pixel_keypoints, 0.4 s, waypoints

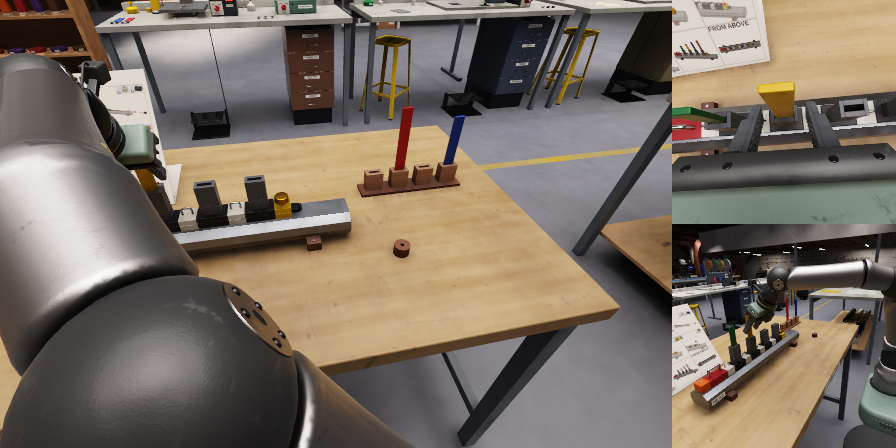R -322 -83 546, -11 20 97, 98 -12 14, 46. Base. Head -10 41. Camera 1329, 0 -76 -66

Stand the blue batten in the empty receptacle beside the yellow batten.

R274353360295415389341409393 B500501500
